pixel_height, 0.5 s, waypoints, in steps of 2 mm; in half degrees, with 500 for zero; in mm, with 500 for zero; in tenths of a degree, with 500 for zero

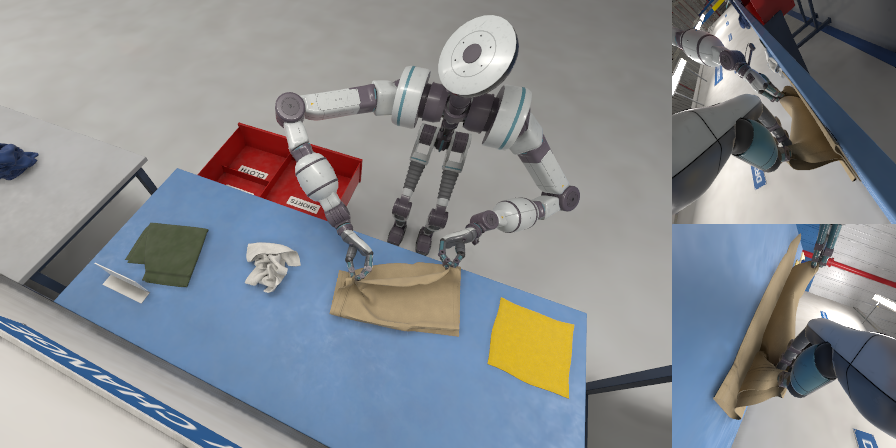R 55 1131 497, -22 27 -94, 97 -6 -25, 0, tips 22 53 151, 31 71 154, 6 68 153. L 422 1126 536, -24 -5 -97, 97 -1 -24, 0, tips 24 -54 151, 31 -71 155, 6 -62 151. Base. Camera 2011, -1 84 54, 100 2 0

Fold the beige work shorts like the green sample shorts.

R354274433508500501500t503518493i499483493m500495497 L448265424506500499500t501482492i499520491m500500500 B500500500
